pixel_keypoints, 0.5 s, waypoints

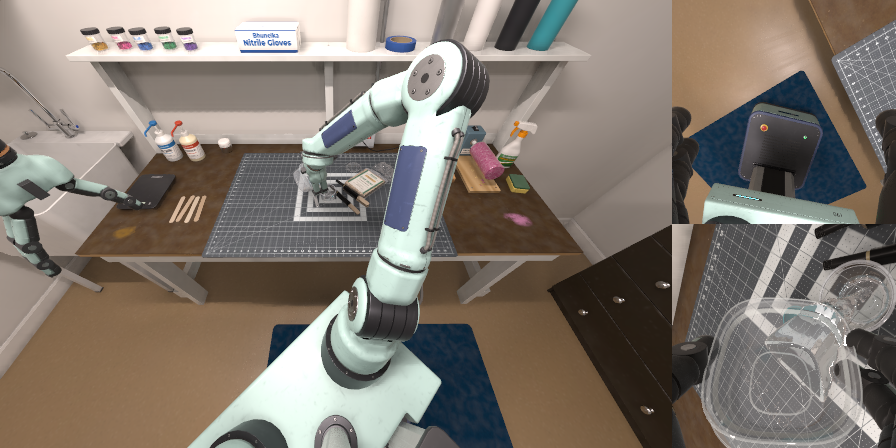R -95 -193 903, -16 4 99, 41 91 3, 105, tips 0 -67 177, 15 63 178, -15 58 178. L -519 15 479, 0 61 79, 45 -70 55, 152, tips 0 92 177, 15 -91 178, -15 -91 178. Camera 1507, 0 -61 -79

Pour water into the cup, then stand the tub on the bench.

R479415499470408499482445499t500524499i500479500m500483499 L199448500
